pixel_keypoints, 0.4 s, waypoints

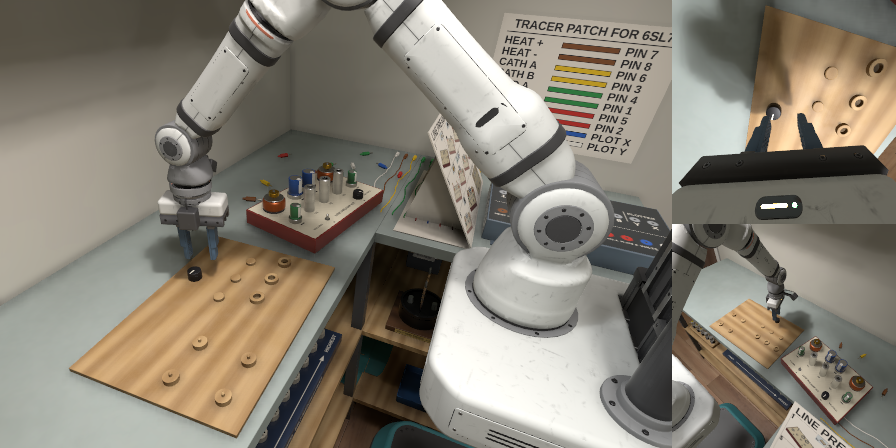R -260 54 774, -5 85 52, 100 5 3, 38. Base. Camera 537, 6 -85 -52

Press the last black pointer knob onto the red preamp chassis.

R347466501340546500370548501 B500500500
